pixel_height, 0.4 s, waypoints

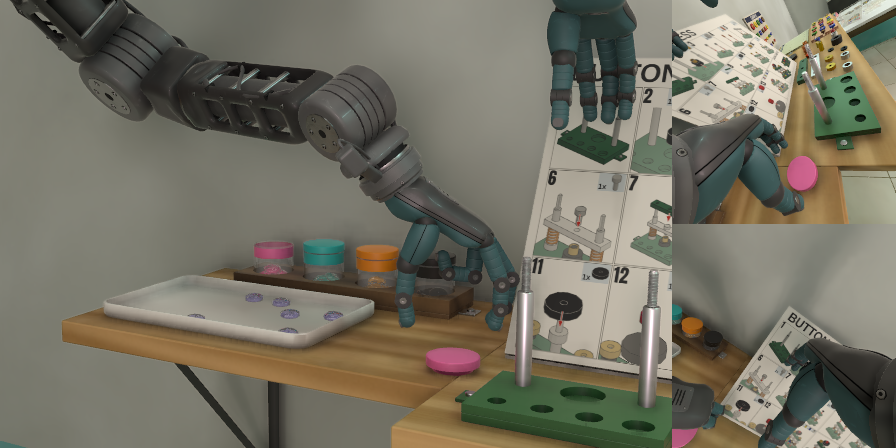R 230 60 952, 0 100 0, 50 0 86, 96, tips 15 -12 123, 21 106 124, 4 106 125, -13 107 122. L 114 258 957, -1 100 0, -100 -1 -1, 70, tips 15 -4 124, 24 -89 125, 6 -89 125, -10 -40 66. Camera 312, 0 17 98, 100 0 0

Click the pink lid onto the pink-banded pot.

R578112251500500500500 L453325043500500500499t500500500i500500500m500500500r500500500
